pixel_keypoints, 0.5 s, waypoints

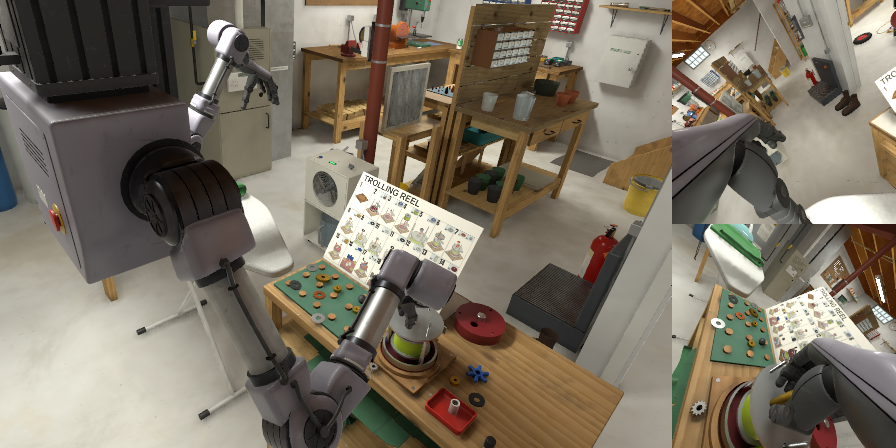R 158 207 984, 6 81 59, -11 -58 81, 22, tips 15 27 124, 22 65 125, 5 64 125, -11 41 64, -27 38 57. L -236 -376 1368, -7 86 51, -73 30 -62, 96, tips 15 12 123, 26 -105 124, 5 -106 125, -16 -106 122, -40 -102 103. Base. Camera 805, 7 -86 -51

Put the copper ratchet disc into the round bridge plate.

R586460391585543401581526398t500502500i500500500m500500500r500499502l500499502 L423258500t500500500 B500500500
